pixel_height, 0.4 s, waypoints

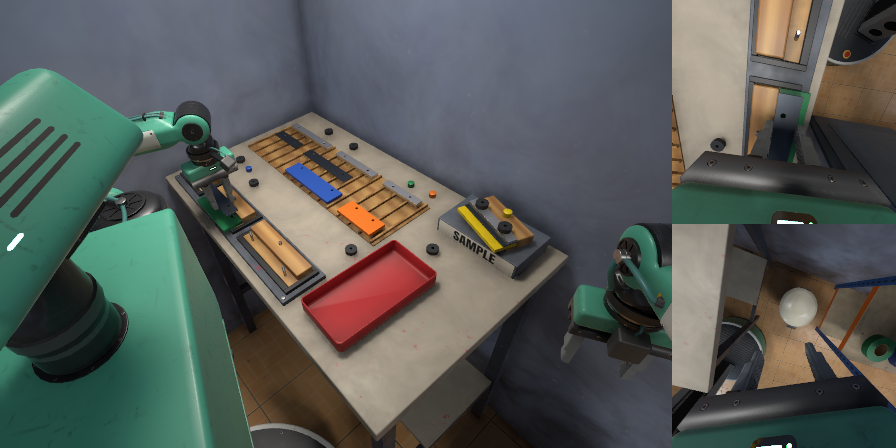R 311 532 261, 0 100 -1, 92 0 -39, 61. L -329 582 728, 0 100 0, -79 0 -62, 31. Base. Camera 652, -6 68 73, 100 9 0

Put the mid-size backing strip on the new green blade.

R595359120 L221201066500500500491
